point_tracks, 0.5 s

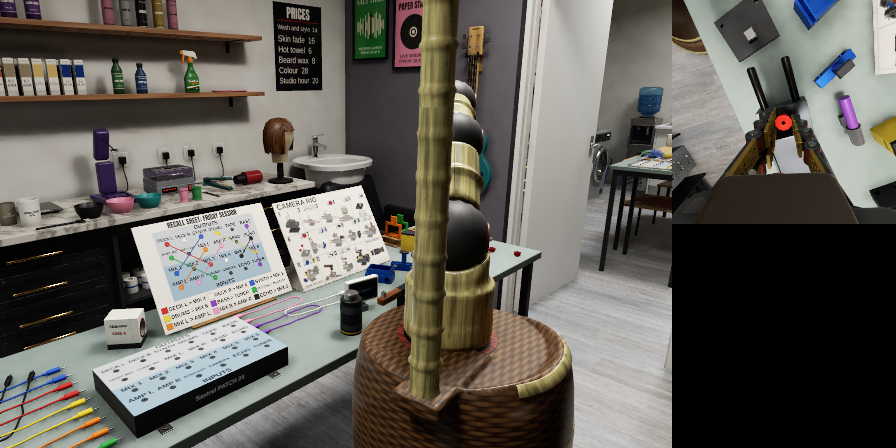R 357 47 1652, 1 96 27, -50 -23 83, 23. Base. Camera 629, -1 -96 -27
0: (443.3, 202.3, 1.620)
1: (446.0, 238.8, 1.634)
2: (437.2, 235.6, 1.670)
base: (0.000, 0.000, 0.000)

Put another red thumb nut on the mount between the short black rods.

0: (443.4, 203.2, 1.619)
1: (445.0, 239.3, 1.638)
2: (438.4, 236.9, 1.665)
